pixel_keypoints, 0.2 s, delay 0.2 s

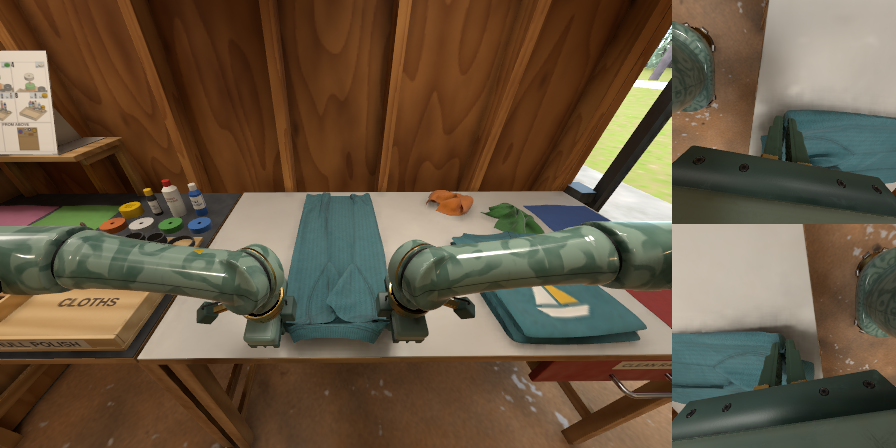R 114 197 478, -1 63 78, 0 78 -63, 7. L -113 204 475, 1 64 77, -1 -77 64, 6. Base. Head 0 35. Camera 1317, 0 -81 -58

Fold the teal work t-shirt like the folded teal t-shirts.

R570609500554632504556657496 L428616500444643496442659504 B497500500
